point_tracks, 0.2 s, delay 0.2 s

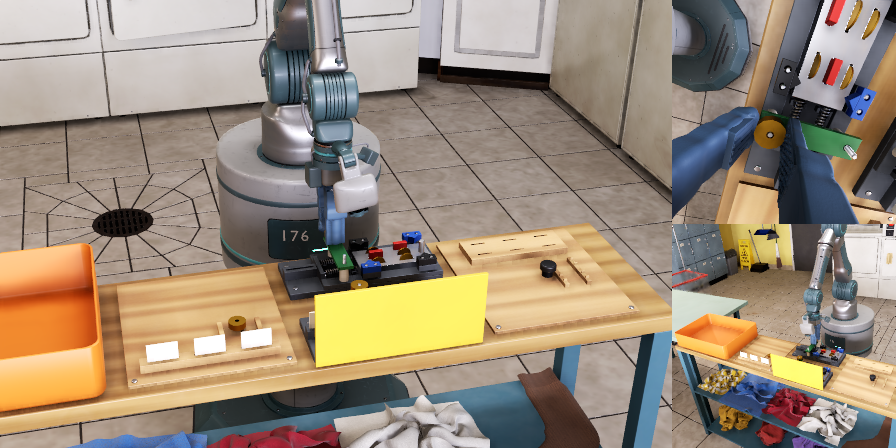R -3 20 1737, 1 90 43, 27 41 -87, 25. Base. Camera 1725, 0 -87 -48
0: (332.3, 169.4, 1.685)
1: (329.7, 229.2, 1.756)
2: (336.8, 240.3, 1.717)
base: (0.000, 0.000, 0.000)

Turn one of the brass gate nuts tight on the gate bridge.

0: (332.0, 169.4, 1.686)
1: (331.8, 232.2, 1.746)
2: (331.2, 237.3, 1.728)
